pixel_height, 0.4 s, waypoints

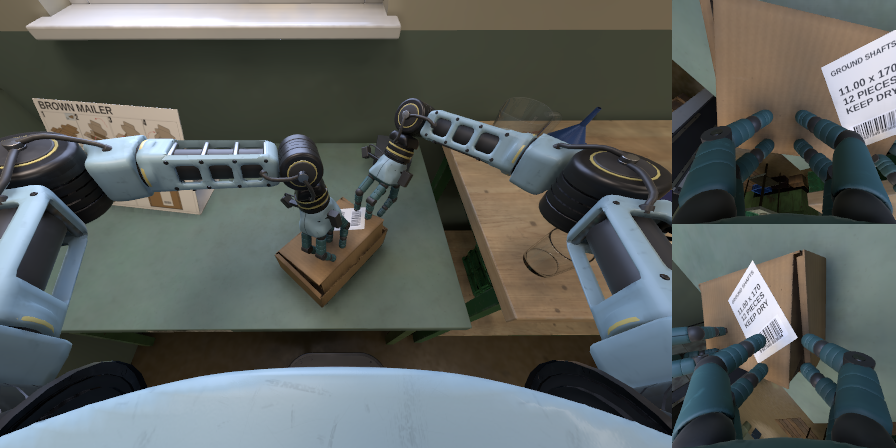R 84 483 354, -36 84 -41, 66 54 52, 36, tips 19 -26 131, 19 26 131, -19 27 131, -19 -26 131. L -13 479 246, 20 96 -17, 55 4 83, 22, tips 18 19 131, 19 -19 131, -19 -19 131, -19 19 132. Base. Head 0 57. Camera 609, 0 84 54, 100 0 0

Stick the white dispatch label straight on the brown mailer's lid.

R366213119501497498499t500500500i500500500m500500500r500500500 L329246129500500500501t500501500i500499501m500499499r500500500 E500500
